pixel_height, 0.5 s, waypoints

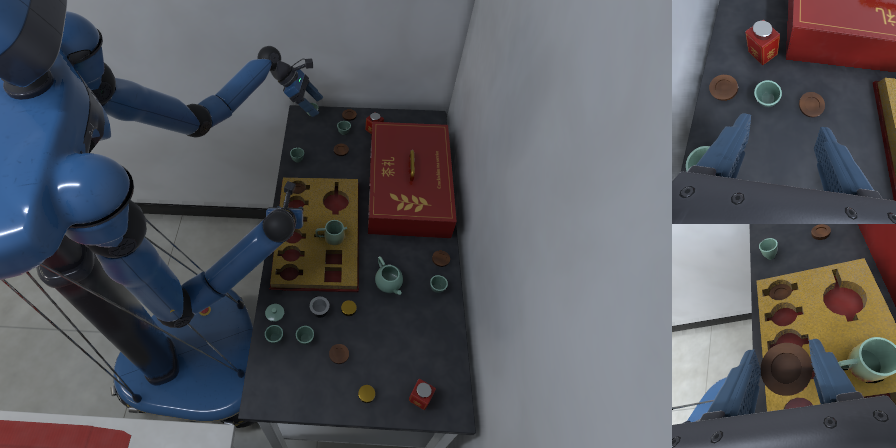R -141 1151 832, 2 71 71, 100 0 -3, 52. L -76 1166 1297, 63 77 -11, -16 0 -99, 68. Base. Camera 1313, 0 82 57, 100 1 0

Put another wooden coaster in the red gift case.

R290224097500500500490 L316118082500500500500 B500500500
